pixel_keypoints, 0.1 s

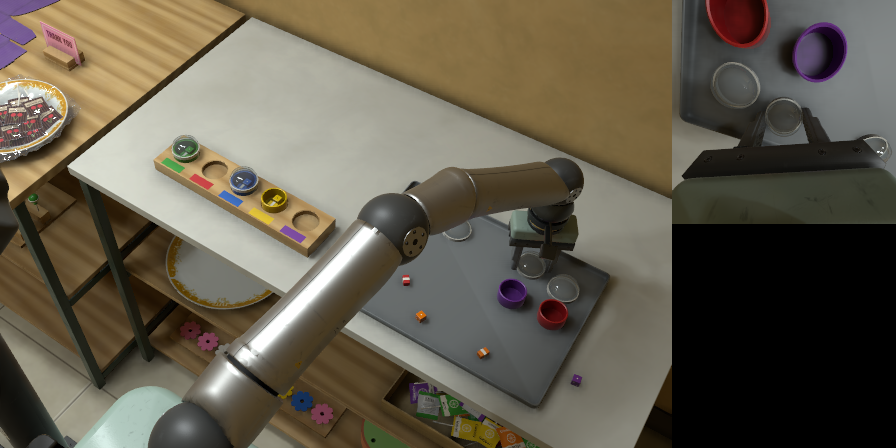R 361 73 1454, -1 64 77, -100 -8 5, 51. Base. Camera 1181, 1 -64 -77

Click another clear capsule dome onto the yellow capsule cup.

R707488493711552493676549493 B500500500
